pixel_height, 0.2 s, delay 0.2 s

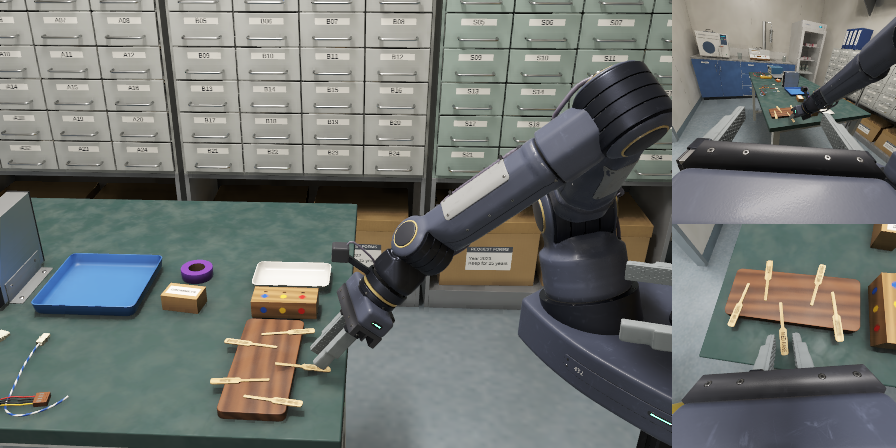R -24 620 819, -65 76 -10, -15 0 99, 24. L 307 383 594, -92 7 39, 39 -1 92, 110. Camera 653, 0 44 90, 100 1 0

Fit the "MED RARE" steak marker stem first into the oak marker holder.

R321357024500500500500 L635298270500500500500
